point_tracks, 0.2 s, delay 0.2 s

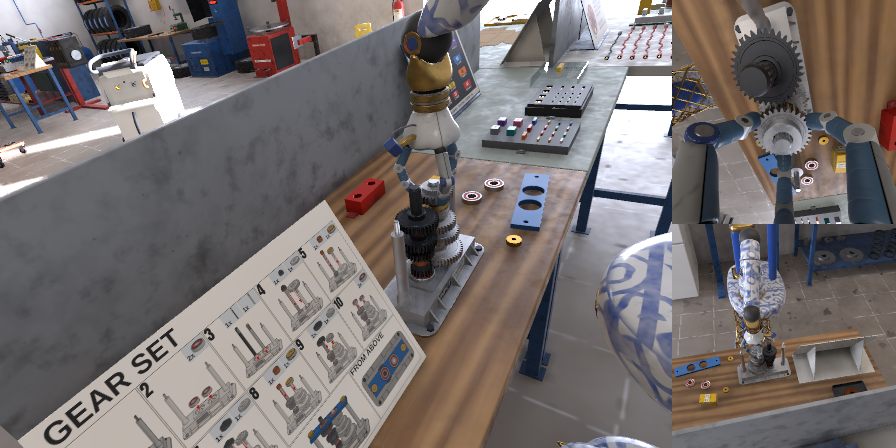R 174 -63 725, 17 82 54, -17 -52 84, 54, tips 0 -37 146, 30 18 146, -29 17 146. Base. Camera 555, -17 -83 -54
0: (429.8, 123.1, 0.660)
1: (440.8, 197.1, 0.694)
2: (425.4, 178.7, 0.756)
3: (0.000, -0.037, 0.146)
4: (0.030, 0.018, 0.146)
5: (-0.029, 0.017, 0.146)
base: (0.000, 0.000, 0.000)

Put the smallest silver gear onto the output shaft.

0: (429.7, 125.2, 0.662)
1: (439.0, 196.9, 0.702)
2: (426.6, 182.0, 0.752)
3: (0.000, -0.015, 0.139)
4: (0.003, 0.002, 0.133)
5: (-0.002, 0.001, 0.134)
